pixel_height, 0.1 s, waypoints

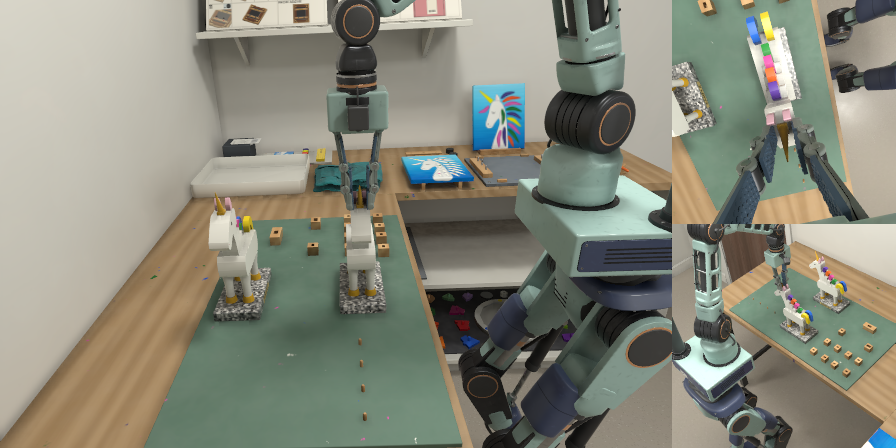R 28 295 749, 0 100 1, 100 0 -1, 22. Base. Camera 547, -2 42 91, 100 4 0

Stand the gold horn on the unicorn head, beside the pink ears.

R358182277500499500500 B500501500
